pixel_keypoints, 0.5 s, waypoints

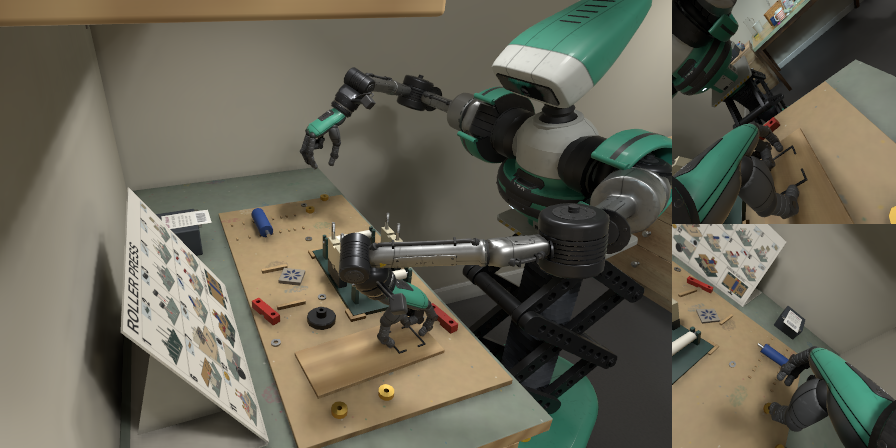R -35 -162 1210, -1 88 47, -94 15 -31, 32, tips 15 23 124, 23 70 125, 6 70 125, -10 40 66, -21 39 60. L 129 211 850, -1 88 48, -90 20 -38, 34, tips 15 -14 117, 15 -82 118, 6 -43 73, -10 -40 65, -21 -39 59. Base. Camera 1415, 1 -88 -47

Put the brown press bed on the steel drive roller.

R485339499493406498477408501t500499500i500501500r500500500l500500500 L573596503560678508576670498t502475494i503526492m500500492r500500492l500498494 B500500500
